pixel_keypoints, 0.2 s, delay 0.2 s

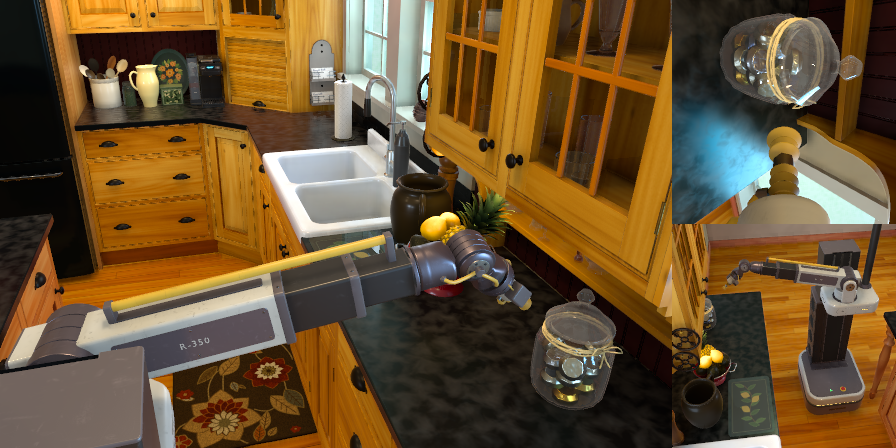R 345 146 1049, 66 49 57, 59 -81 1, 40. Camera 834, 0 -91 -42

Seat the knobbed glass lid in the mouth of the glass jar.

done
